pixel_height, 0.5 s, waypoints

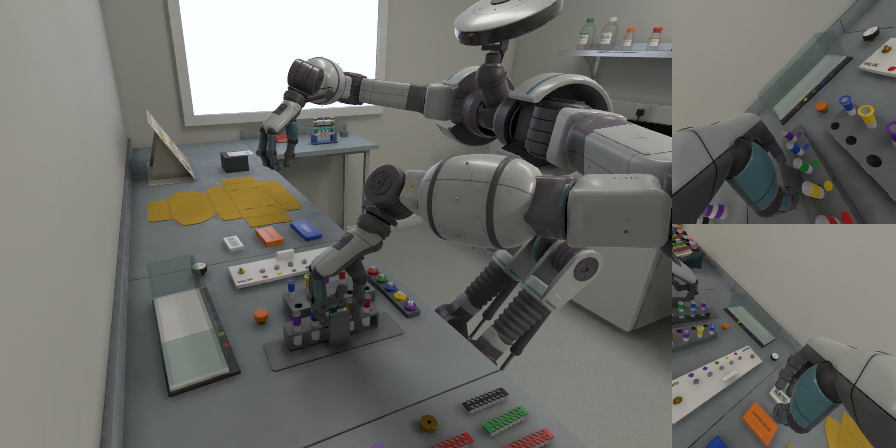R -154 298 1111, 0 100 0, -72 0 -69, 20, tips 21 38 153, 34 78 154, 9 79 154. L 8 465 638, 7 98 -16, 92 0 40, 27, tips 21 -24 153, 23 -88 155, 8 -55 92. Base. Camera 544, 0 40 92, 100 -1 0

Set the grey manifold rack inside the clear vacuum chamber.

R280162246500500500499t500501500i500500500m500500500 L338312079500500500480t504457486i507542484m500501496 B500500500
